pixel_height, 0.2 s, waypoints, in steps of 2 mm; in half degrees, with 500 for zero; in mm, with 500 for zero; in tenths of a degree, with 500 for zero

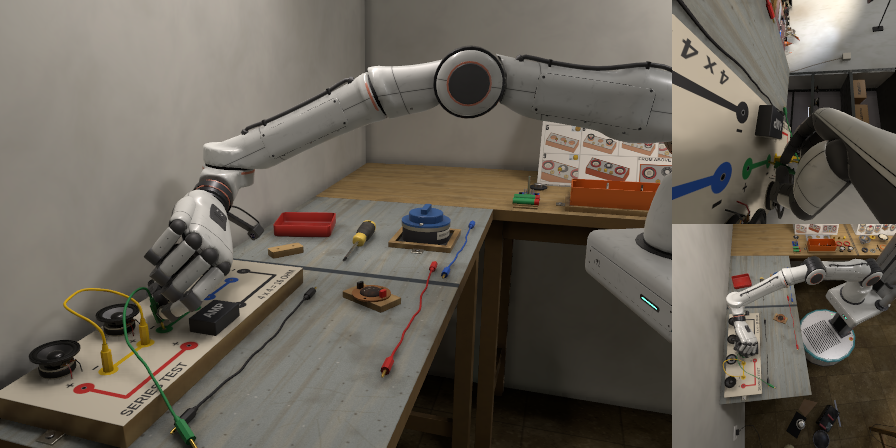R -267 376 810, -63 64 -43, 50 -8 -86, 0, tips 26 51 155, 26 78 158, 9 64 90, -15 61 80, -31 59 73. Base. Camera 1232, -1 29 96, 100 2 0

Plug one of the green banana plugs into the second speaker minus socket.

R157314427500500500501t501505498i501496498m500500500r500500500l501500500 B500500500
